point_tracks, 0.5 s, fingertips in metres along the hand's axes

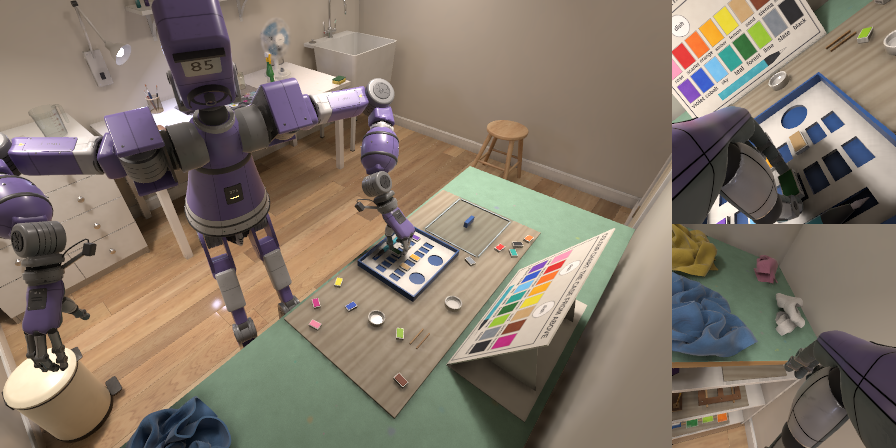R -555 243 765, 3 76 65, 10 65 -76, 96, tips 15 -12 123, 21 106 124, 4 106 125, -13 107 122. L 193 82 1147, 3 76 65, -72 -43 54, 14, tips 15 -26 125, 15 -67 125, 7 -45 65, -11 -42 58. Base. Camera 854, -3 -76 -65
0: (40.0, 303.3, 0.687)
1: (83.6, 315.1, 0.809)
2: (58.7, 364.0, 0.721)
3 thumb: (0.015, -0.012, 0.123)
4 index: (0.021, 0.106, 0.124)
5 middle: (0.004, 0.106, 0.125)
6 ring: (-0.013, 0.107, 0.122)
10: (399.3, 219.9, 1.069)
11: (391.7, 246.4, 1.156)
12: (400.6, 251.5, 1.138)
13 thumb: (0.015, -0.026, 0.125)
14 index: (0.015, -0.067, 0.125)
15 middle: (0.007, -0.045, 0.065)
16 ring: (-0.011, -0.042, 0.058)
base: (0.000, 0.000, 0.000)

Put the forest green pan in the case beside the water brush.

0: (40.0, 303.2, 0.687)
1: (83.6, 315.0, 0.809)
2: (58.7, 364.0, 0.721)
10: (399.2, 221.8, 1.072)
11: (393.4, 249.0, 1.156)
12: (398.6, 252.0, 1.145)
13 thumb: (0.015, -0.034, 0.122)
14 index: (0.016, -0.060, 0.124)
16 ring: (-0.010, -0.041, 0.058)
